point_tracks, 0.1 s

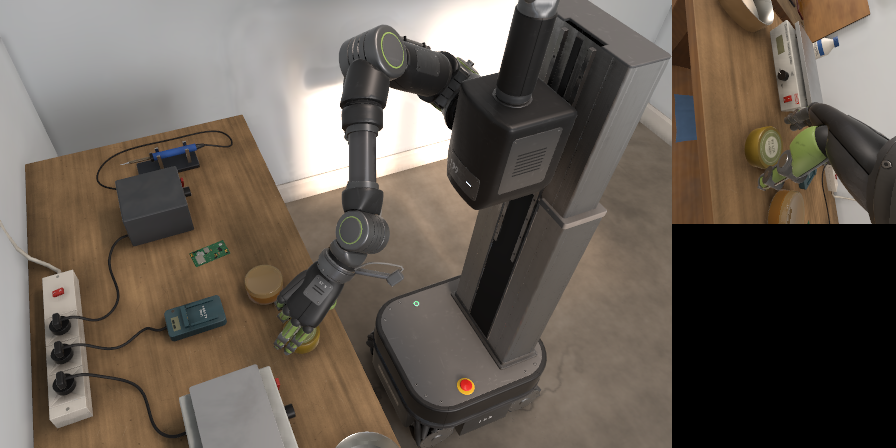R -61 175 969, -31 46 83, -55 63 -55, 83, tips 16 -2 113, 26 100 110, 7 102 114, -12 46 64, -26 44 58. Camera 885, 0 -68 -74
0: (319.7, 299.2, 0.869)
1: (317.0, 302.1, 0.997)
2: (282.5, 345.2, 0.940)
3: (0.016, -0.002, 0.113)
4: (0.026, 0.100, 0.110)
5: (0.007, 0.102, 0.114)
6: (-0.012, 0.046, 0.064)
7: (-0.026, 0.044, 0.058)

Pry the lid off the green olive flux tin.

0: (319.9, 301.0, 0.872)
1: (317.1, 303.7, 1.001)
2: (282.8, 346.7, 0.944)
3: (0.016, 0.000, 0.113)
4: (0.026, 0.099, 0.110)
5: (0.007, 0.101, 0.115)
